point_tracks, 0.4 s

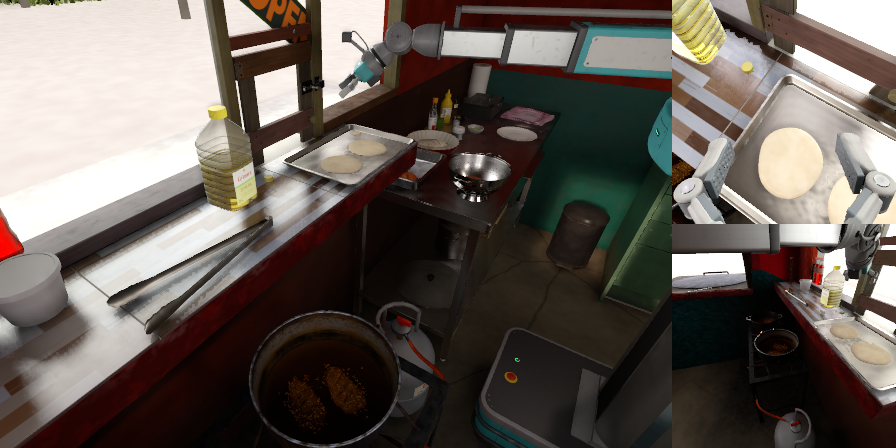R 11 -354 1009, -75 53 39, 1 -57 82, 70. Camera 1628, 0 -82 -57
0: (374.7, 59.3, 0.962)
1: (339.2, 95.8, 0.972)
2: (339.3, 86.1, 1.045)

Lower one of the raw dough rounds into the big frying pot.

0: (373.6, 77.5, 0.988)
1: (339.0, 112.8, 0.997)
2: (339.1, 102.2, 1.071)
